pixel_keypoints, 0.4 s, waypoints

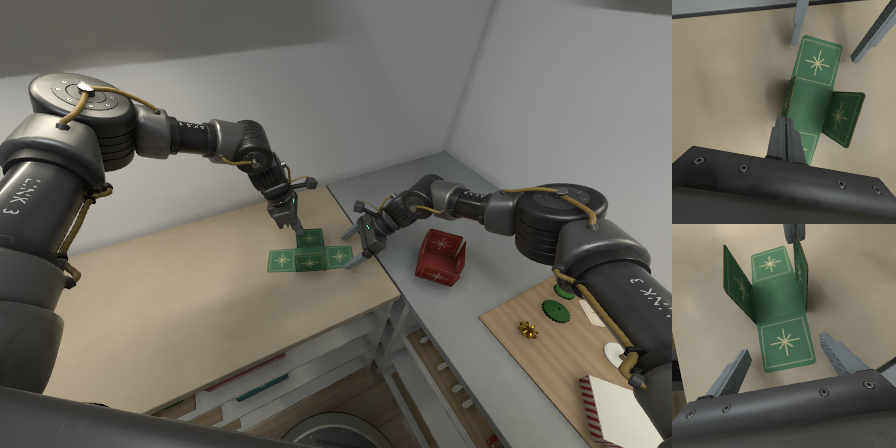R 32 77 742, -67 55 50, -7 -72 69, 96. L -105 17 729, 26 66 71, 8 72 -69, 0. Base. Camera 1422, 0 -69 -73

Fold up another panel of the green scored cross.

R539511519511568518507521516 L446462501463510505463506497 B500500500
